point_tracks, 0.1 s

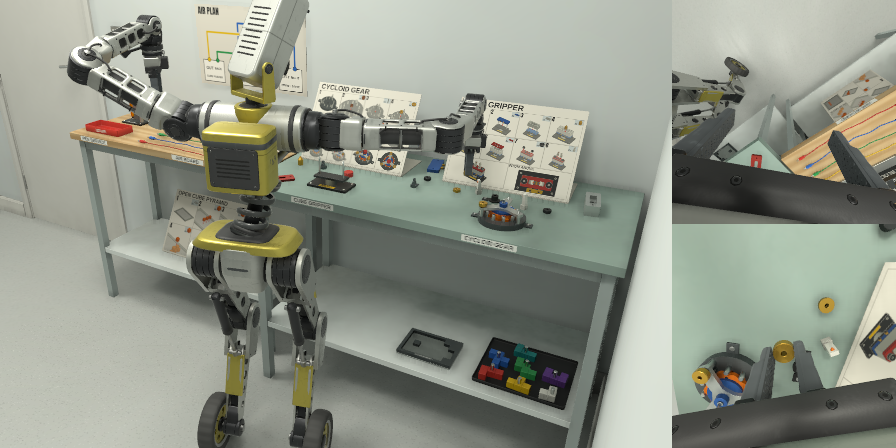R 415 -171 1905, 0 90 43, 10 -43 90, 24. L -577 -425 1960, 0 90 43, -19 -42 89, 110. Base. Camera 778, 0 -90 -43
0: (470.7, 131.7, 1.853)
1: (467.6, 171.1, 1.886)
2: (466.3, 166.2, 1.925)
10: (151.7, 53.8, 1.908)
11: (158.1, 87.2, 2.017)
12: (155.0, 96.6, 1.902)
base: (0.000, 0.000, 0.000)

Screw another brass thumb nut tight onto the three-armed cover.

0: (489.8, 135.7, 1.817)
1: (486.2, 174.4, 1.860)
2: (484.7, 172.0, 1.878)
